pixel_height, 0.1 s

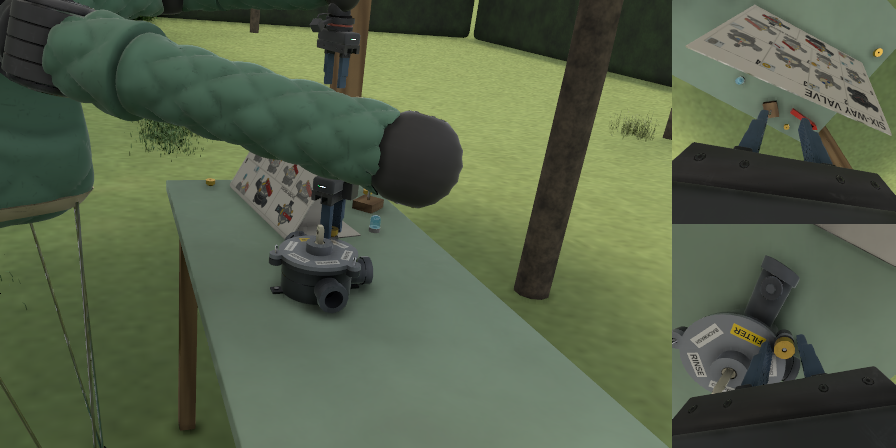R 36 497 1261, 0 100 1, 48 -1 87, 35. L 20 253 1632, 0 100 0, -61 0 79, 43. Base. Camera 596, 3 36 93, 100 -9 0

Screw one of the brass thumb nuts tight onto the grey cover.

R331229098500443500500 L334080343500500500500 B500500500
